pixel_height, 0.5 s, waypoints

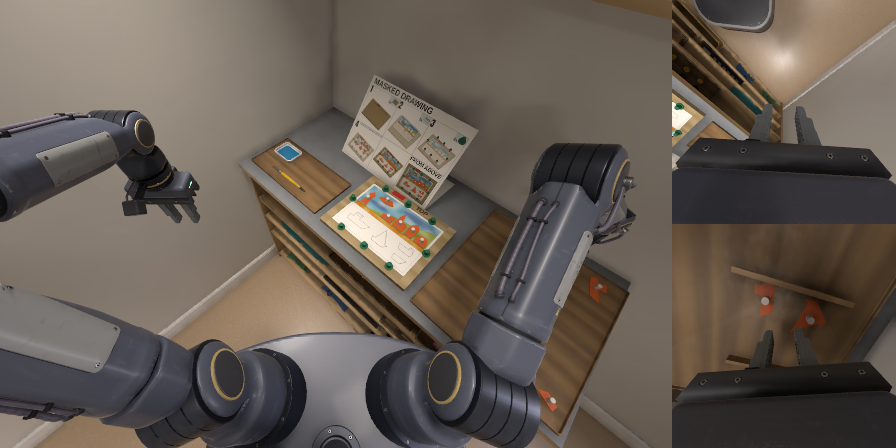R 584 700 345, -1 100 -1, 45 1 90, 28. L -336 496 353, 0 100 0, -100 0 0, 30. Base. Head 0 56. Camera 768, 0 83 56, 100 0 0

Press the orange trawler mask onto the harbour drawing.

R611278060500514499500 L185216273 B500500500 E500500
